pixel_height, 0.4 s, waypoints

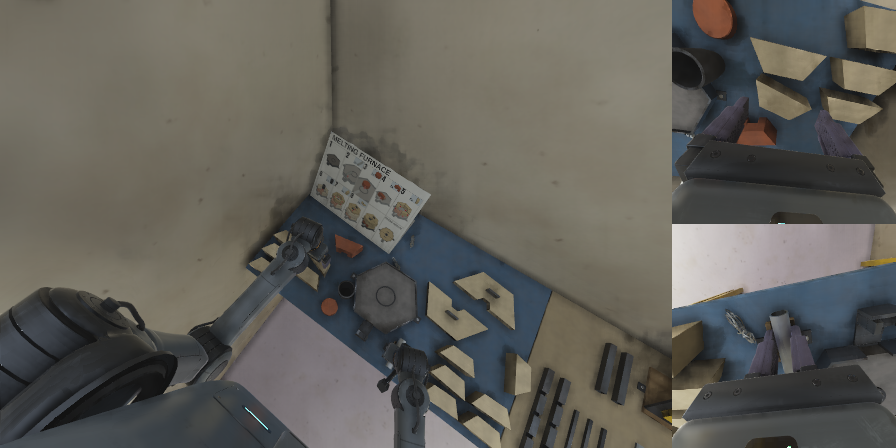R 190 945 -52, 0 100 0, -81 0 58, 22. L -76 840 264, 0 100 0, -82 0 58, 94. Base. Camera 972, 0 91 41, 100 0 0

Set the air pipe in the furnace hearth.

R388348069500500500489 L313255132
